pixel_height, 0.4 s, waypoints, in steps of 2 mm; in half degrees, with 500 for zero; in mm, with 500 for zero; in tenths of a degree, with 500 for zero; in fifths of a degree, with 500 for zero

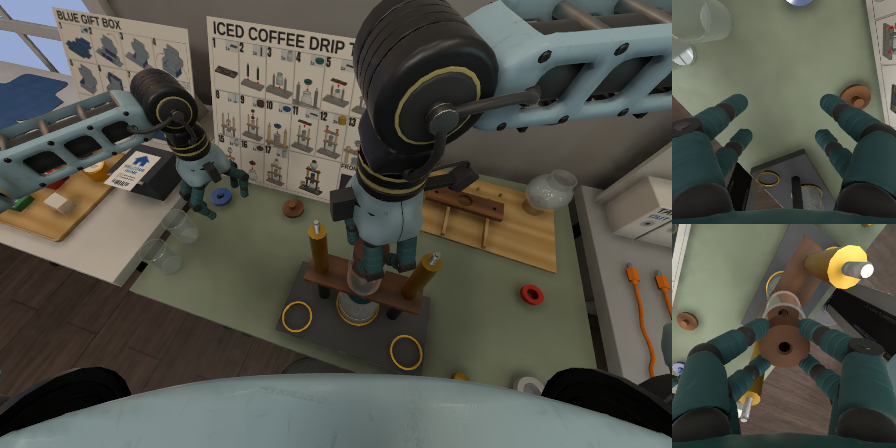R 47 307 155, 0 100 -1, 26 -1 -97, 23, tips 19 -19 130, 19 19 130, -19 21 130, -19 -20 130. L -239 444 341, 0 100 0, 71 0 71, 62, tips 19 39 131, 19 -39 131, -19 -39 131, -19 39 131. Base. Head 0 58. Camera 1336, 0 85 53, 100 0 0

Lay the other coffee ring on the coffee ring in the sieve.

R370251509500500500485t498510497i502485495m502483493r502517493 L222197446500500500501i500500500m500500500r500500500 B500500500 E499499
